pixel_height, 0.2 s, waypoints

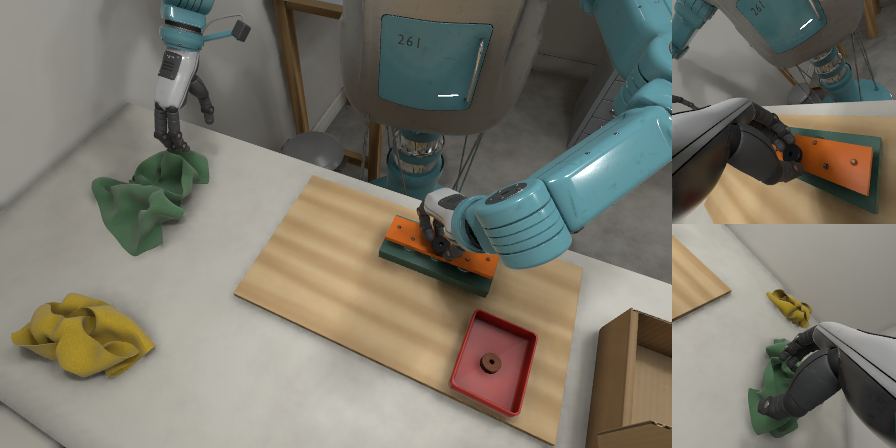R -272 463 524, -1 100 1, -46 1 -89, 60, tips 15 9 125, 21 84 125, 4 84 126. L 137 511 311, 1 100 -1, 40 -1 -92, 25, tips 15 -25 125, 25 -65 126, 7 -66 125. Base. Camera 592, -4 83 56, 100 5 0

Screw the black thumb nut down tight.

R194130129500500500501t500499500i500501500m500500500 L441241080500444500508t501503500i500494500m500495500 B500500500
